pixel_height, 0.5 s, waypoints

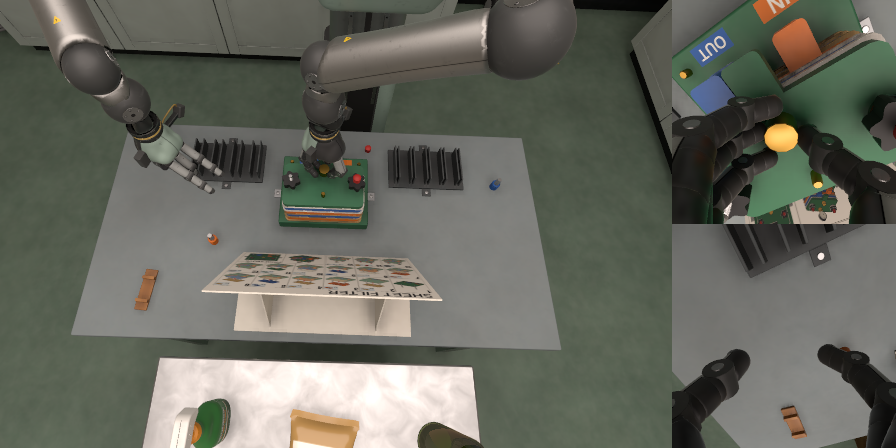R -349 752 429, 0 100 -1, 94 0 -35, 51, tips 0 -35 145, 23 102 129, 0 33 147, -23 102 130. L -7 755 437, 0 100 0, 80 0 -60, 21, tips 0 18 145, 23 -10 144, 0 -20 147, -23 -11 145. Base. Camera 906, 2 93 37, 100 -3 0

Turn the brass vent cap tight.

R176169154500500500499i500500500m500500500r500502499 L323168151500627500485t500489496i500500500m500511496r500500500 B500500500
